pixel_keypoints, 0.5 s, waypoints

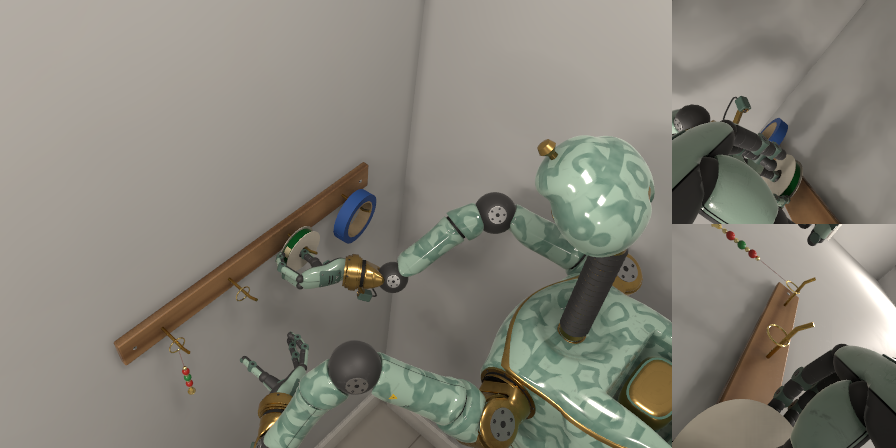R -95 65 1256, -75 -44 49, -66 38 -65, 31, tips 15 1 105, 17 45 103, 2 45 102. L -116 221 1190, -57 -59 58, -81 30 -50, 79, tips 12 7 104, 18 -86 105, 3 -86 106. Camera 2167, 0 -66 -75

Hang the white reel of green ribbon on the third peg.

R496599502460540504436561497t495494499i499506501m499507502 L471763500407705499459671501t500500500i500500500m500500500
